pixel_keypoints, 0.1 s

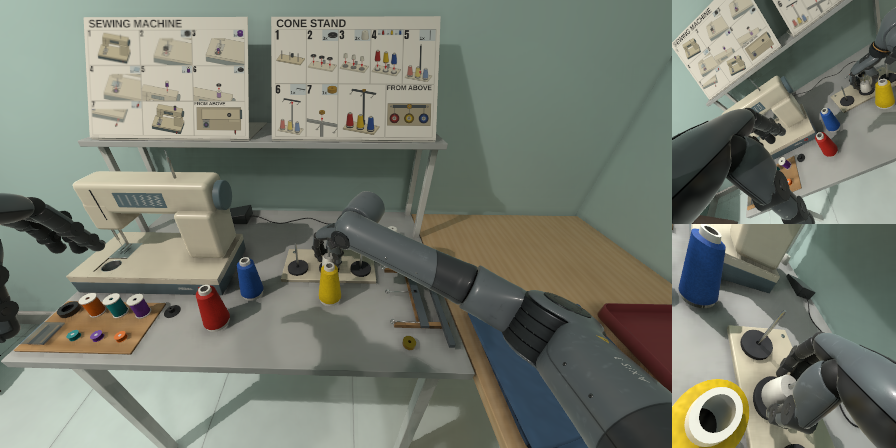R -21 100 717, 1 83 55, -68 -40 61, 35, tips 16 19 123, 26 71 125, 6 71 125, -14 42 56. L -315 60 287, 4 79 61, 13 60 -79, 96, tips 17 13 122, 29 -106 123, 6 -107 125, -18 -107 121. Base. Head -3 34. Camera 529, 0 -83 -56

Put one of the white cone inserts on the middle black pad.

R490499500501563490482542509t500488500i501514500m500514500r500498506 L126434500 B500500500
